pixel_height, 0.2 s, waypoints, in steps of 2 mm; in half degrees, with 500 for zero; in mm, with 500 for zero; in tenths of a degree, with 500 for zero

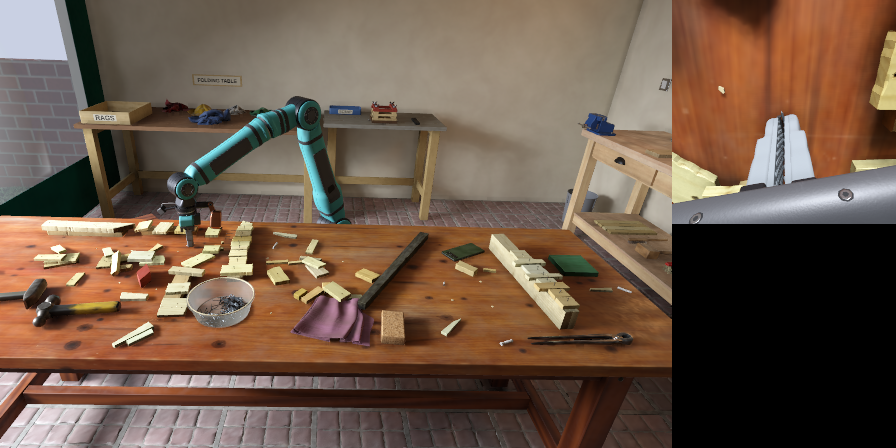R -511 761 1374, 0 100 0, -27 0 96, 4. Base. Camera 1543, 2 44 90, 100 -4 0

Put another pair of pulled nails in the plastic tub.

R191235406500500500501 B500500500
